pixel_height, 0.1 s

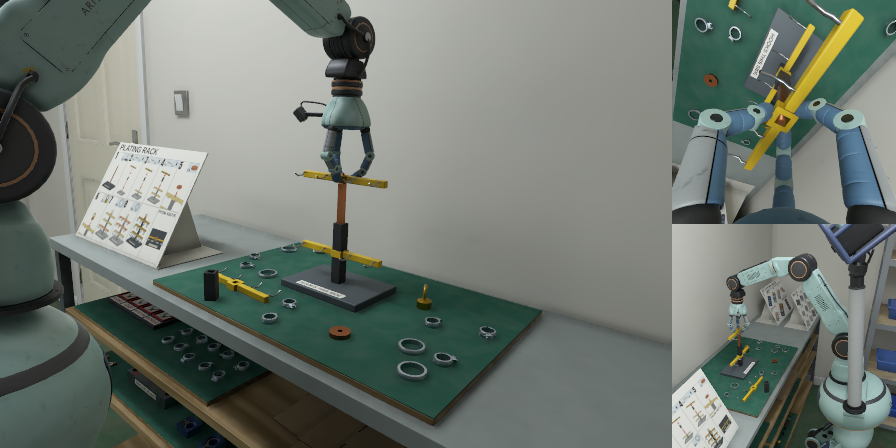R 19 107 882, 1 100 0, 63 0 77, 24, tips 0 -20 145, 18 10 145, -18 10 145. Base. Camera 356, 1 23 97, 100 -4 0

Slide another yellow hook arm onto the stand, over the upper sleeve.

R342180238500500500485t500521488i471484480m529484480
